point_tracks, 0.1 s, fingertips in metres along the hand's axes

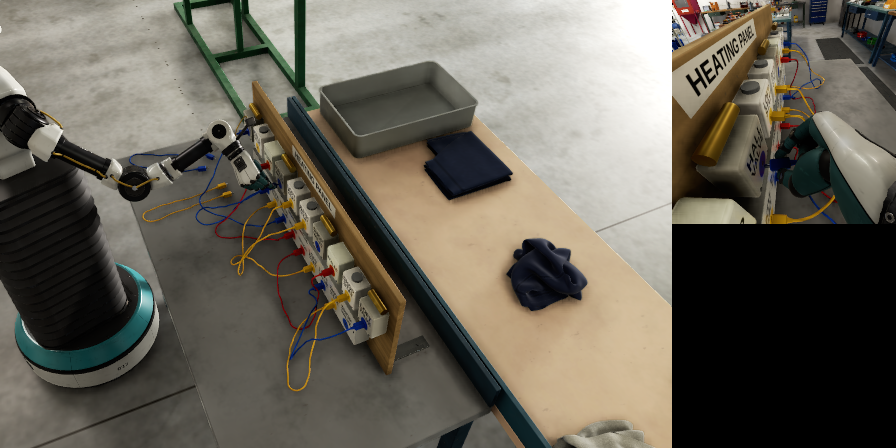R -203 -123 1917, 61 45 65, 20 71 -67, 0, tips 6 36 123, 19 56 125, 6 45 62, -10 43 56, -22 42 51. Base. Camera 1506, 4 -69 -72
0: (242.9, 163.8, 1.839)
1: (269.6, 181.5, 1.924)
2: (270.4, 185.8, 1.910)
3 thumb: (0.006, 0.036, 0.123)
4 index: (0.019, 0.056, 0.125)
5 middle: (0.006, 0.045, 0.062)
6 ring: (-0.010, 0.043, 0.056)
7 little: (-0.022, 0.042, 0.051)
base: (0.000, 0.000, 0.000)

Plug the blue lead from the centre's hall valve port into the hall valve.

0: (242.4, 164.3, 1.836)
1: (269.1, 181.9, 1.921)
2: (269.9, 186.2, 1.908)
3 thumb: (0.017, 0.055, 0.116)
4 index: (0.020, 0.036, 0.115)
6 ring: (-0.010, 0.043, 0.055)
